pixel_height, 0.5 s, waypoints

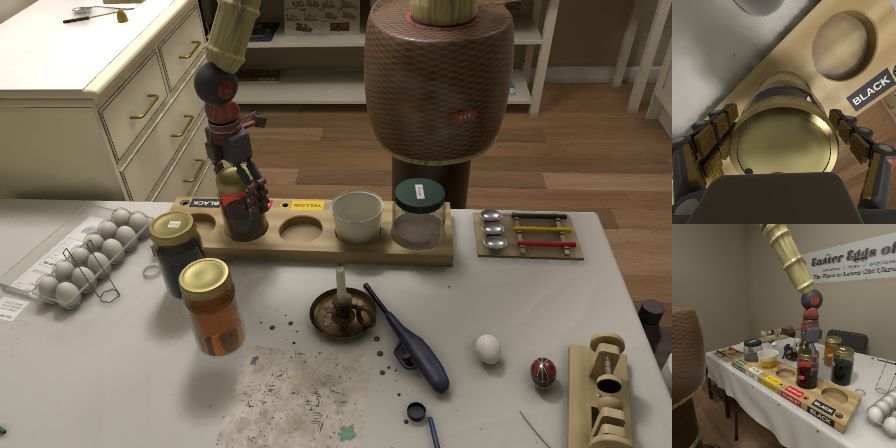R -250 725 995, 1 100 1, -70 0 72, 116. Camera 837, -4 63 78, 100 6 0

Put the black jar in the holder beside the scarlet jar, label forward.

R226182175500512500500
